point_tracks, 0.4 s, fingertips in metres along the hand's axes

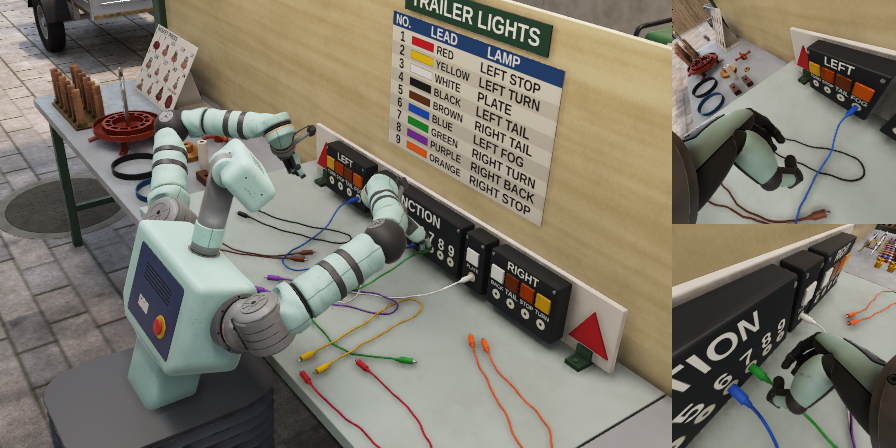R 211 50 1964, 17 43 89, 68 60 -42, 7, tips 15 26 90, 15 53 91, 6 37 62. L -96 -126 2077, 44 81 38, 38 22 -90, 12, tips 15 -22 90, 14 -57 91, 5 -37 62. Base. Camera 1918, 0 -87 -50
0: (413.1, 222.1, 1.858)
1: (413.2, 239.1, 1.970)
2: (420.8, 245.5, 1.958)
3 thumb: (0.015, 0.026, 0.090)
4 index: (0.015, 0.053, 0.091)
5 middle: (0.006, 0.037, 0.062)
10: (279.0, 139.0, 2.031)
11: (301.6, 177.8, 2.062)
12: (297.5, 175.8, 2.091)
13 thumb: (0.015, -0.022, 0.090)
14 index: (0.014, -0.057, 0.091)
15 middle: (0.005, -0.037, 0.062)
base: (0.000, 0.000, 0.000)

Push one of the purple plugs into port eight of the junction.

0: (400.9, 220.8, 1.846)
1: (393.8, 239.1, 1.957)
2: (403.1, 243.9, 1.951)
3 thumb: (0.015, 0.025, 0.090)
5 middle: (0.006, 0.037, 0.061)
10: (279.0, 139.0, 2.031)
11: (301.5, 177.7, 2.063)
12: (297.5, 175.8, 2.091)
14 index: (0.014, -0.056, 0.091)
15 middle: (0.005, -0.037, 0.063)
